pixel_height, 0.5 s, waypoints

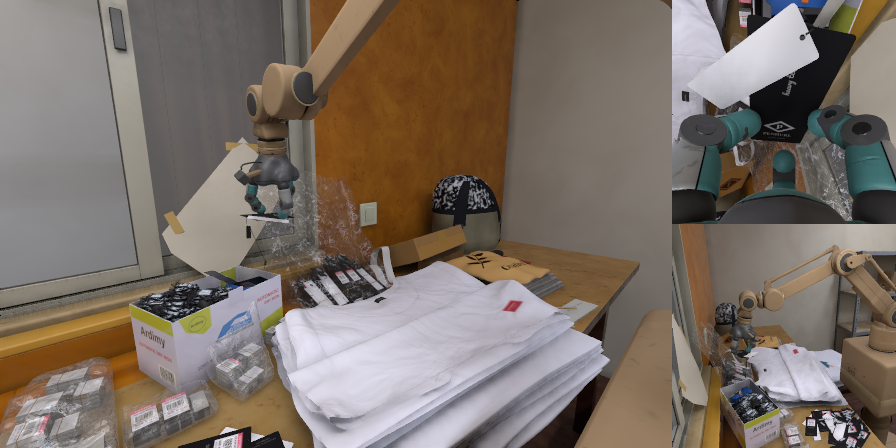R -139 83 687, -4 97 25, -56 -23 80, 44, tips 0 -33 120, 30 17 119, -25 15 118. Camera 371, 0 18 98, 100 3 0

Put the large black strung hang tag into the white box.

R234211279501494501485t500504498i496497498m500500500
